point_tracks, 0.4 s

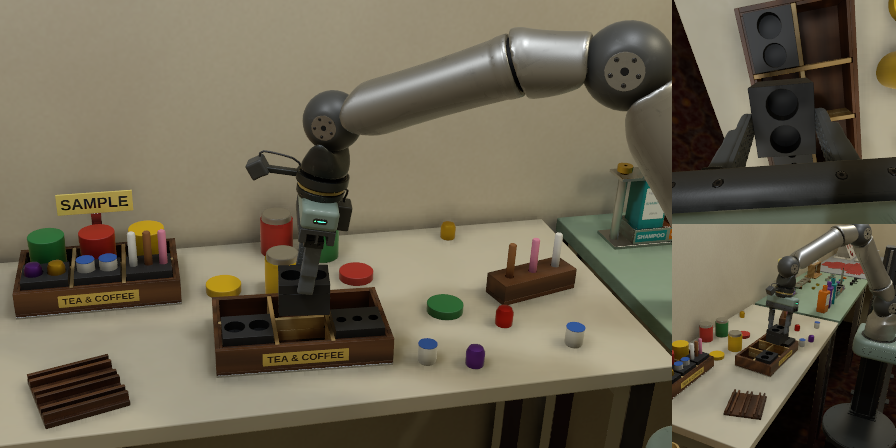R -42 67 1275, -17 89 42, -7 -44 90, 57. Camera 1573, 2 -90 -44
0: (318.6, 193.0, 1.224)
1: (305.3, 286.1, 1.240)
2: (303.1, 258.6, 1.309)

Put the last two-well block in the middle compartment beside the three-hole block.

0: (317.5, 214.4, 1.237)
1: (306.2, 305.0, 1.256)
2: (300.2, 280.3, 1.316)
